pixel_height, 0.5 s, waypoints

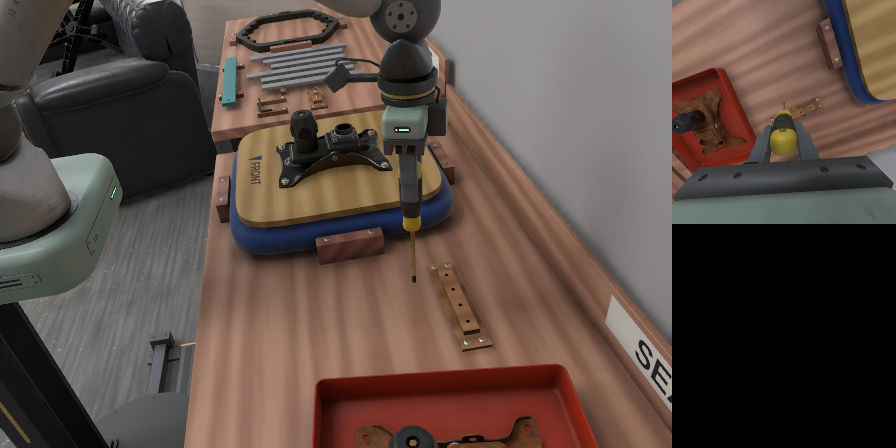R 57 380 605, 0 100 0, 23 0 97, 31. Base. Camera 624, -7 58 81, 99 11 0

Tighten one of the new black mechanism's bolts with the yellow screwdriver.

R398142254501371500491 B500500500
